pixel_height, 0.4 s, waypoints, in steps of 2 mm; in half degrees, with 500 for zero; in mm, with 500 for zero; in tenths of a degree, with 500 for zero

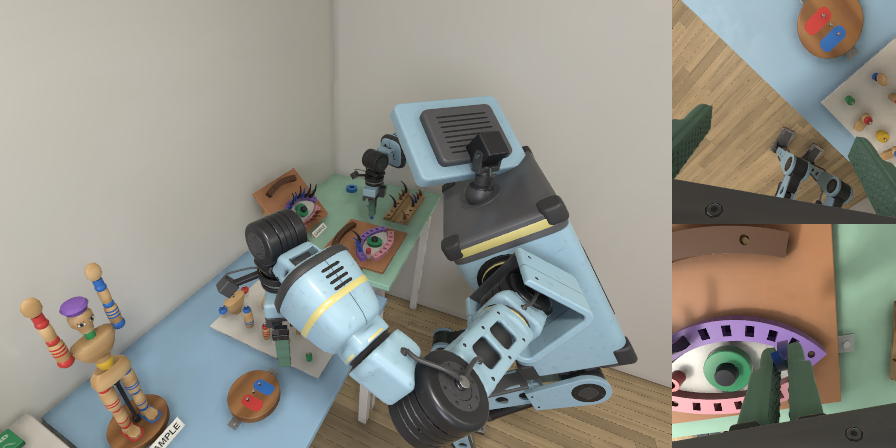R 134 648 1134, 0 100 2, 39 -2 92, 8. L -94 495 429, -1 100 0, -9 0 100, 110. Base. Camera 1492, 0 53 85, 100 1 0

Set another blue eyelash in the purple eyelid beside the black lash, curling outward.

R361228407499498501492 L285331499 B500500500
